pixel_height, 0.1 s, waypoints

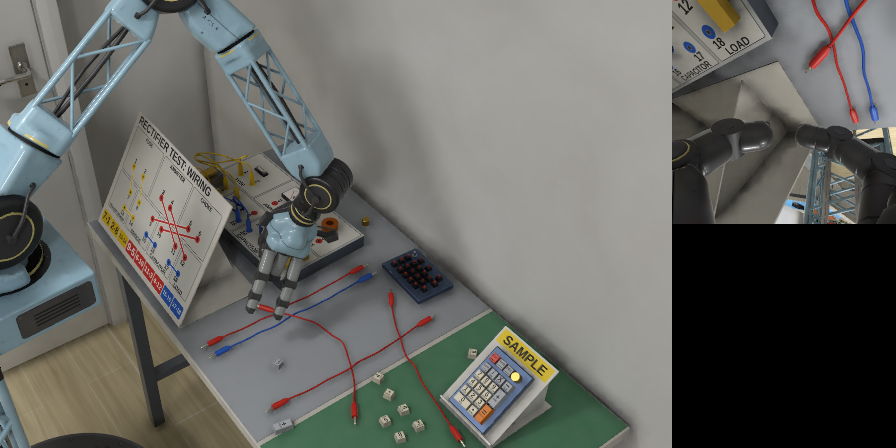R -145 1236 1304, -49 86 15, 5 20 -98, 19, tips 0 -22 157, 30 124 157, 0 20 160, -30 125 157. Base. Camera 1358, 0 65 76, 100 -1 0

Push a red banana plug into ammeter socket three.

R263275094478532507499t500500500i500500500m500500500r500500500 B500500500
